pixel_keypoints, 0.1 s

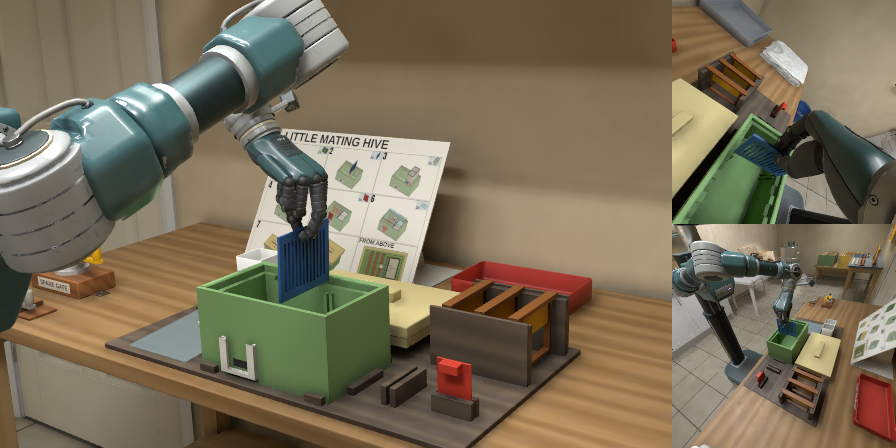R -45 8 1278, 4 97 25, 79 12 -60, 0, tips 15 39 124, 24 53 126, 6 54 126, -10 43 56, -22 42 51. Base. Camera 553, -4 -97 -25

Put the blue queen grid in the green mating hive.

R455385499458509500471510497t501511496i498494497m500494497r500499500l501500500
